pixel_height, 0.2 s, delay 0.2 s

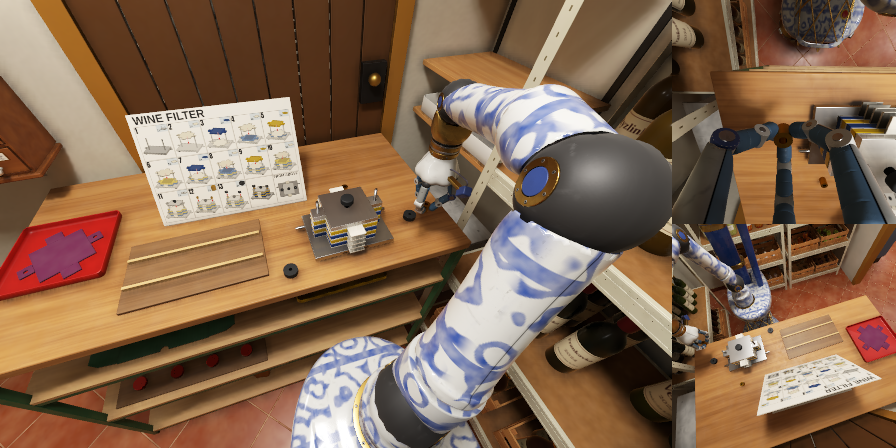R 219 463 483, 0 100 0, -98 0 20, 15, tips 0 -16 145, 13 7 145, -13 8 145. Base. Camera 593, 0 74 67, 100 0 0

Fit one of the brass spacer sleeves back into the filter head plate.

R402181182500500500485t500511494i487492493m513491492 B500500500
